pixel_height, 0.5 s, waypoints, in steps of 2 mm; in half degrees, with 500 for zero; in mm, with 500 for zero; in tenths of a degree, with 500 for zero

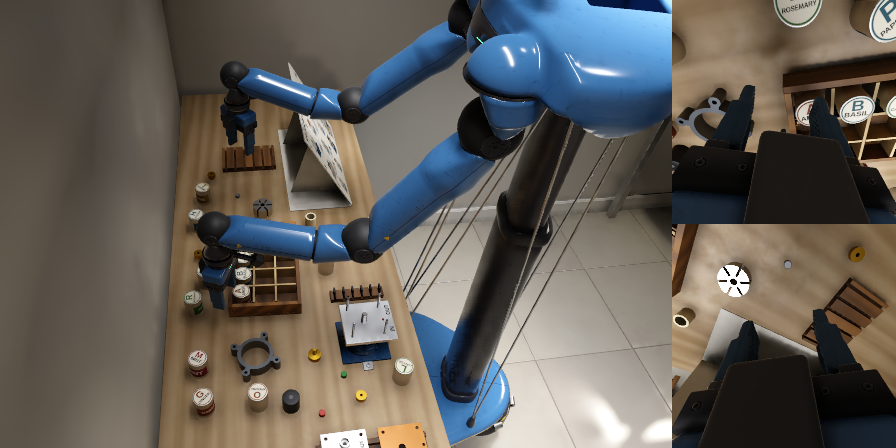R -225 981 1286, 0 100 0, -77 0 64, 59. L -217 1079 828, 0 100 0, 23 0 97, 59. Base. Camera 2017, 3 71 71, 100 -5 0

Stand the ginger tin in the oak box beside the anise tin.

R240144518 L206361467500465501500 B500500500
